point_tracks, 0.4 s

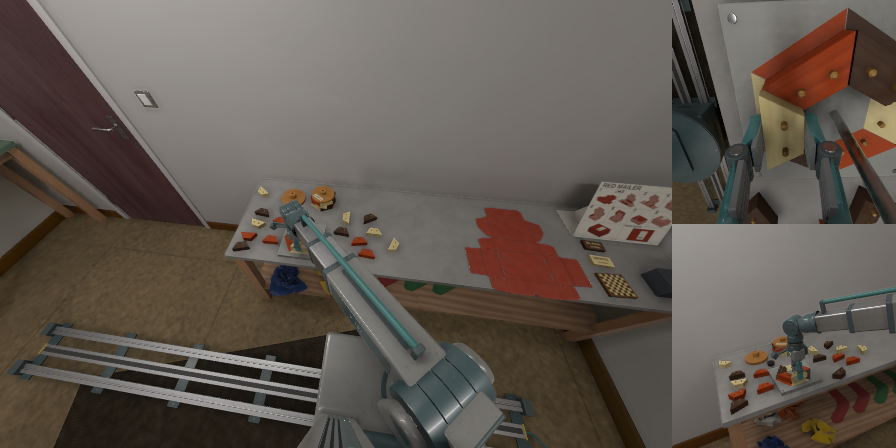R -162 92 994, 0 60 80, 13 -79 59, 32. Base. Camera 899, 0 -60 -80
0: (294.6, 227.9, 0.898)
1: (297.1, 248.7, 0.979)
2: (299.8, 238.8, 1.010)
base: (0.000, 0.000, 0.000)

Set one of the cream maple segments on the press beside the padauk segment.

0: (295.2, 229.6, 0.909)
1: (297.4, 251.0, 0.987)
2: (300.6, 239.2, 1.024)
